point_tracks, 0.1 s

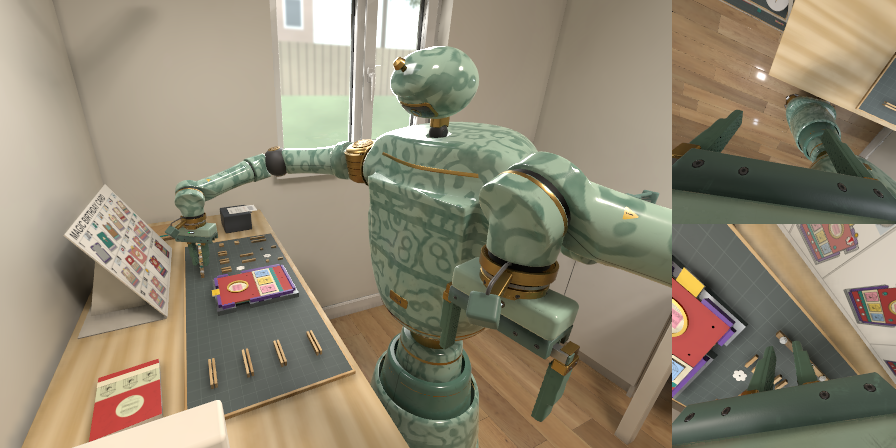R -416 114 997, -1 92 38, -99 -5 10, 24. L 183 171 384, 0 92 39, -55 -33 76, 110. Base. Camera 555, 1 -92 -39
0: (193.9, 224.1, 0.951)
1: (206.7, 260.5, 0.994)
2: (193.1, 259.6, 0.999)
10: (510.8, 281.5, 0.337)
11: (444.3, 334.7, 0.434)
12: (546.5, 409.3, 0.335)
base: (0.000, 0.000, 0.000)

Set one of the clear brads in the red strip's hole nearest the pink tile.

0: (194.2, 228.4, 0.954)
1: (207.1, 264.5, 0.998)
2: (193.4, 263.6, 1.002)
10: (511.0, 281.7, 0.337)
11: (444.4, 334.8, 0.434)
12: (546.7, 409.5, 0.334)
